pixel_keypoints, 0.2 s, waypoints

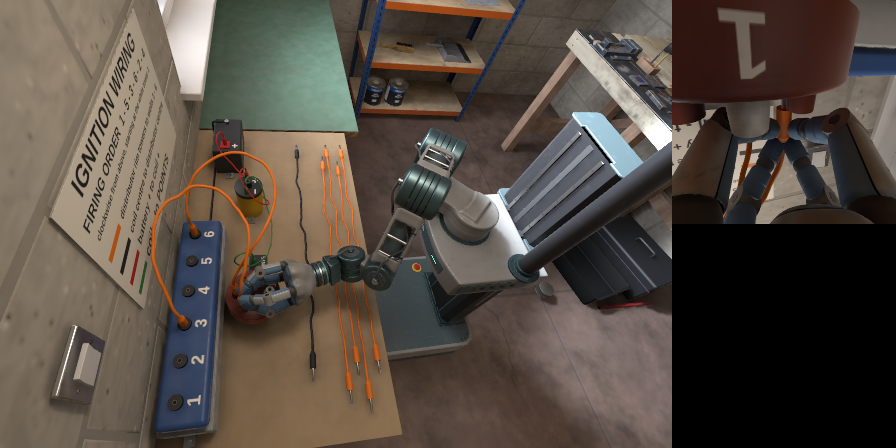R -201 161 752, -92 24 -32, 37 21 -91, 12, tips 0 -19 155, 18 0 155, 0 12 158, -14 0 159. Base. Camera 1715, 14 -54 -83

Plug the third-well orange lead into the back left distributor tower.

R461584502409604496410609510t500513493i479500488m500473482r530500480 B500500500
